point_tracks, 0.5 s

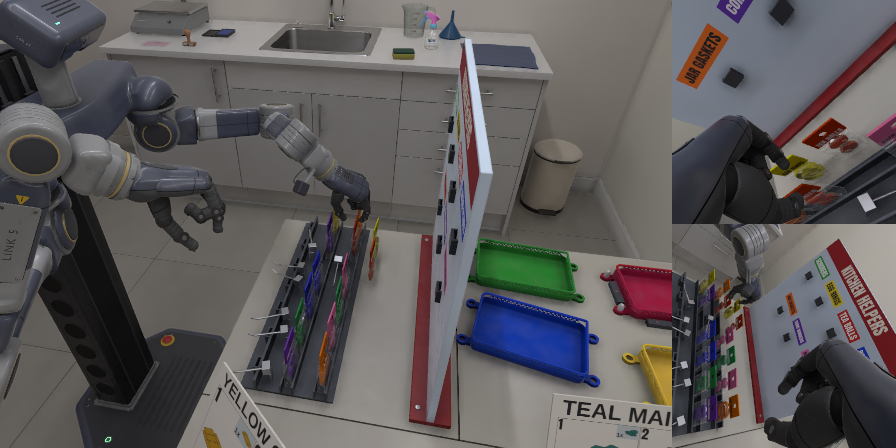R -187 13 645, 29 80 53, 69 -56 46, 15, tips 15 25 125, 15 67 126, 6 43 75, -10 40 66, -21 39 59. L 40 -16 1071, 6 66 75, -98 -8 16, 16, tips 15 -25 124, 15 -68 126, 7 -43 74, -10 -40 66, -21 -39 60. Base. Camera 788, 0 -80 -60
0: (161.7, 158.4, 0.581)
1: (192.7, 239.1, 0.637)
2: (213.3, 224.9, 0.653)
3: (0.015, 0.025, 0.125)
4: (0.015, 0.067, 0.126)
5: (0.006, 0.043, 0.075)
6: (-0.010, 0.040, 0.066)
7: (-0.021, 0.039, 0.059)
10: (349.8, 178.8, 0.981)
11: (344.4, 215.5, 1.074)
12: (359.3, 216.8, 1.068)
13: (0.015, -0.025, 0.124)
14: (0.015, -0.068, 0.126)
15: (0.007, -0.043, 0.074)
16: (-0.010, -0.040, 0.066)
17: (-0.021, -0.039, 0.060)
base: (0.000, 0.000, 0.000)

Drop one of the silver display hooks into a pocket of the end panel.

0: (161.8, 158.1, 0.581)
1: (192.8, 238.9, 0.637)
2: (213.3, 224.8, 0.653)
4: (0.015, 0.068, 0.126)
10: (333.9, 219.1, 1.004)
11: (330.4, 246.9, 1.105)
12: (344.6, 248.8, 1.099)
14: (0.015, -0.068, 0.125)
